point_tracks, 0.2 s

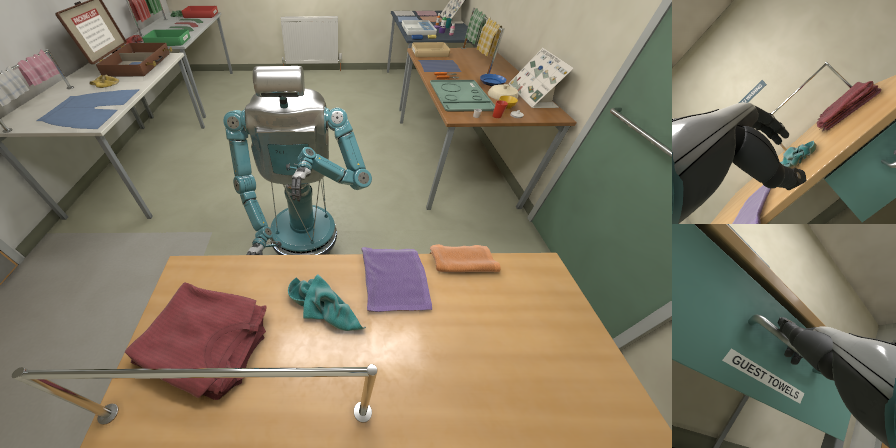R -376 214 1384, -5 96 -26, -19 -26 -95, 0, tips 65 96 80, 24 82 106, 4 84 111. L -165 -112 1302, -5 100 2, 6 -1 100, 54, tips 15 -12 125, 21 -81 125, 4 -82 125. Base. Camera 1793, -1 -70 -72
0: (255.1, 244.3, 1.415)
1: (252.9, 270.6, 1.393)
2: (251.0, 270.1, 1.374)
3: (0.065, 0.096, 0.080)
4: (0.024, 0.082, 0.106)
5: (0.004, 0.084, 0.111)
10: (297.5, 168.4, 1.300)
11: (297.8, 197.3, 1.339)
12: (294.6, 196.0, 1.265)
13: (0.015, -0.012, 0.125)
14: (0.021, -0.081, 0.125)
15: (0.004, -0.082, 0.125)
base: (0.000, 0.000, 0.000)

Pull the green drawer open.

0: (255.7, 242.0, 1.426)
1: (253.5, 268.1, 1.403)
2: (251.5, 267.5, 1.384)
3: (0.064, 0.096, 0.079)
4: (0.023, 0.079, 0.105)
5: (0.005, 0.084, 0.111)
10: (297.5, 168.2, 1.300)
11: (297.8, 197.0, 1.339)
12: (294.6, 195.8, 1.265)
